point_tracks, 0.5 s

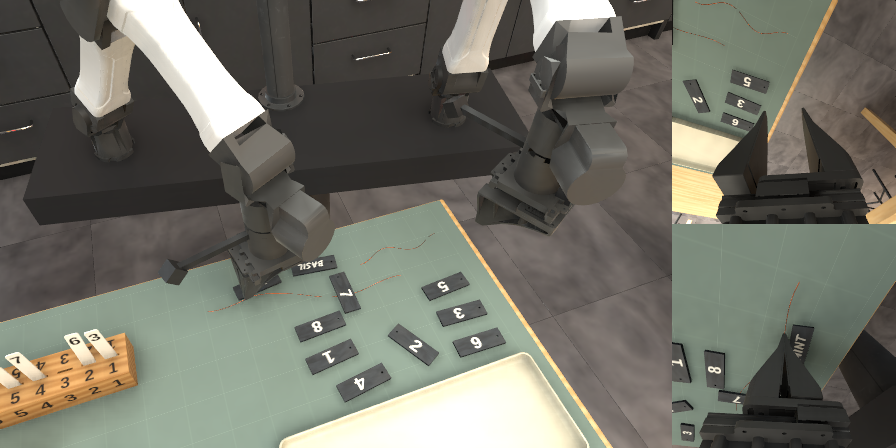R -128 101 764, -1 65 76, -51 -65 56, 0. L 212 -21 727, 0 64 77, 66 -58 49, 40. Camera 666, 0 -65 -76
0: (235.3, 241.2, 0.673)
1: (249.6, 297.8, 0.758)
2: (243.9, 287.8, 0.770)
10: (510.9, 142.1, 0.635)
11: (499.2, 196.1, 0.741)
12: (476.8, 220.4, 0.712)

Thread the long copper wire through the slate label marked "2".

0: (207.8, 241.1, 0.677)
1: (224.6, 297.4, 0.763)
2: (220.1, 287.1, 0.774)
